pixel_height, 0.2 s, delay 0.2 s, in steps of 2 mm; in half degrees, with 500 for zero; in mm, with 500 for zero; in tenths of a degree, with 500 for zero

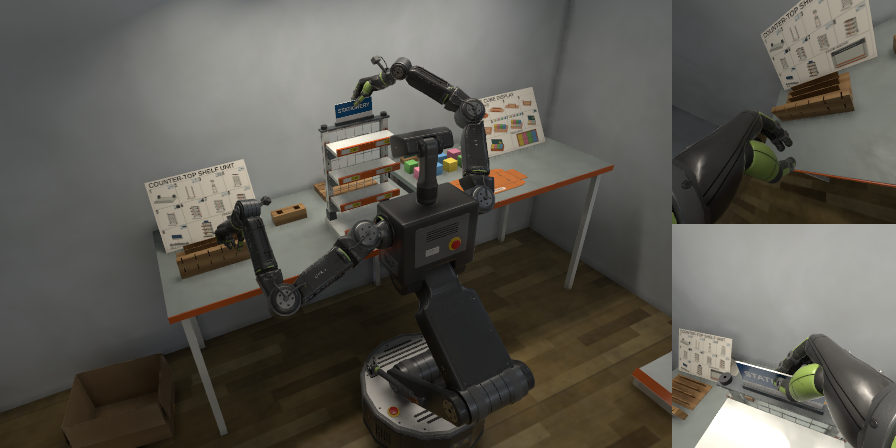R 33 545 1732, -61 78 -16, -40 -13 91, 0, tips 16 38 124, 21 52 126, 4 51 126, -12 51 122, -28 51 109. L -405 856 1256, -6 100 6, 82 9 -57, 16, tips 15 -32 124, 23 -62 125, 6 -63 125, -10 -40 66, -22 -39 60. Base. Camera 1798, -4 53 85, 100 7 0

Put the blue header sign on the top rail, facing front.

R354104622499500502500t501511497i500494497m500498499r500499500l501500501 L234245471500500500501t500500500i500500500m500500500r500500500l500500499 B500500500
